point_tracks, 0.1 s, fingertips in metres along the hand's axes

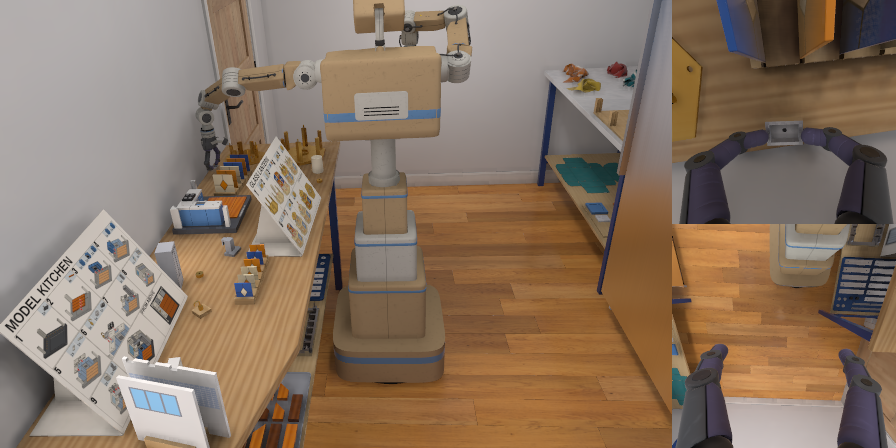R 331 -592 2429, 7 87 48, -99 2 10, 126, tips 0 -74 146, 0 74 147. L -536 -248 2402, 6 87 49, -22 49 -84, 33, tips 0 26 130, 0 -24 131. Base. Camera 959, -7 -87 -49
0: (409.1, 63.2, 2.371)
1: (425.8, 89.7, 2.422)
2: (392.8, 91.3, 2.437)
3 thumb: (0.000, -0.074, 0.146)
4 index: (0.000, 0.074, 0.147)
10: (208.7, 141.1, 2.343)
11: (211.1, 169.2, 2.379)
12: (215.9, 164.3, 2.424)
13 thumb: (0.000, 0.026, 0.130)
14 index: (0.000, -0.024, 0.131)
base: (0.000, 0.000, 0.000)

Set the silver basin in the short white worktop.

0: (409.1, 62.2, 2.369)
1: (425.8, 88.7, 2.420)
2: (392.8, 90.3, 2.435)
10: (208.4, 140.2, 2.341)
11: (211.5, 167.7, 2.383)
12: (215.0, 164.2, 2.416)
13 thumb: (0.000, 0.019, 0.127)
14 index: (0.000, -0.013, 0.126)
